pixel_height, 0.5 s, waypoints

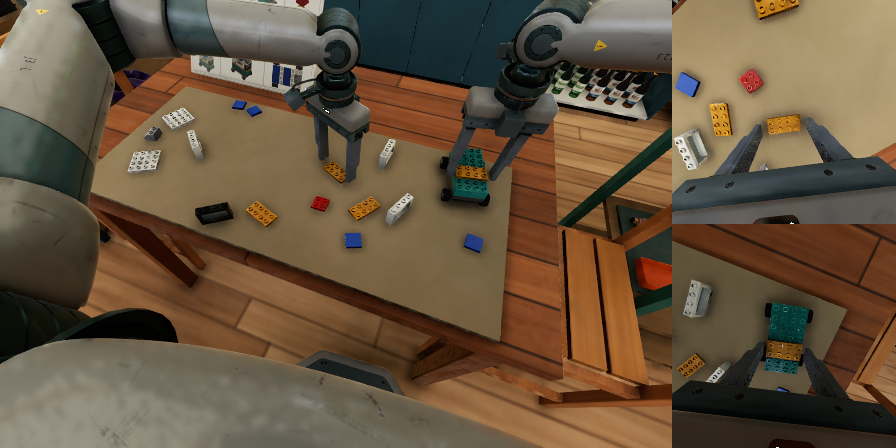R 282 438 416, 0 100 0, 99 0 -17, 73. L 1 475 470, 0 100 0, -67 0 74, 82. Base. Camera 514, 0 84 54, 100 0 0

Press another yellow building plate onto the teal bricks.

R475165091500502500499 L336168024500500500460 B500500500
